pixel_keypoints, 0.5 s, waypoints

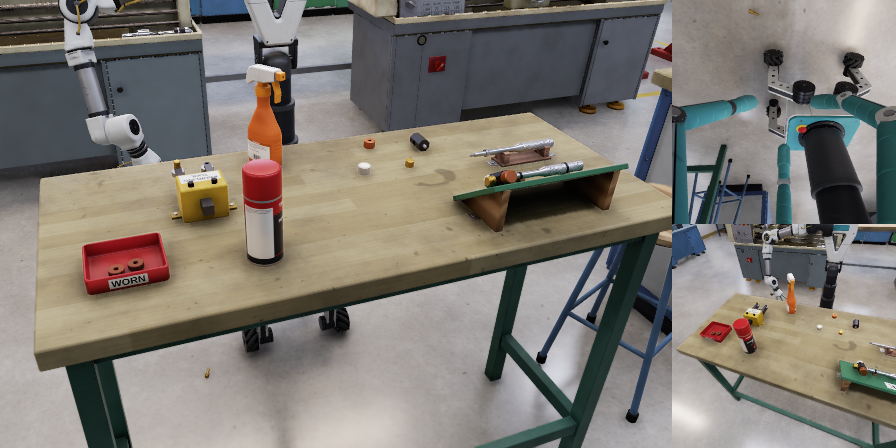R -527 -73 1993, 30 69 65, 11 -71 70, 65, tips 0 -39 199, 34 20 200, -34 19 199. Base. Camera 1714, 3 -84 -54

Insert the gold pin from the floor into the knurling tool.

R324478538336532535345501537t500501500i500500500m500501500 B500500500
